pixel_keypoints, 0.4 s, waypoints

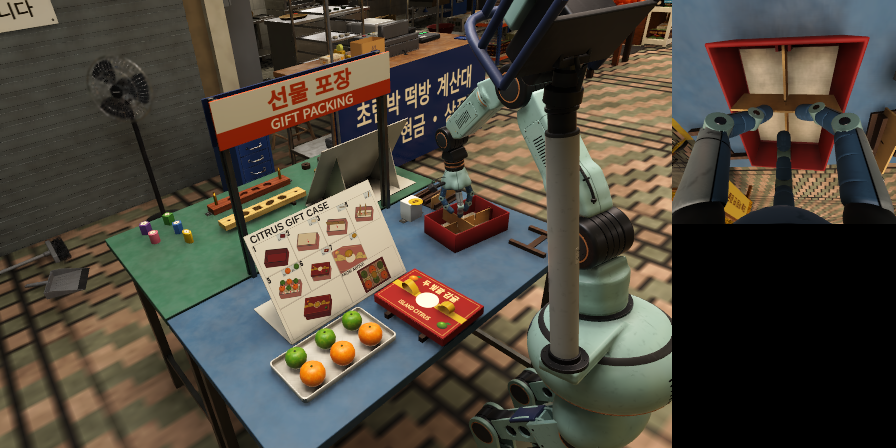R 396 -45 1520, 20 86 47, 5 -49 87, 32, tips 0 -23 146, 21 12 147, -21 12 147. Base. Camera 877, -9 -85 -52

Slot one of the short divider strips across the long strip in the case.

R621437499625491505620475508t500501500i500500500m500500500
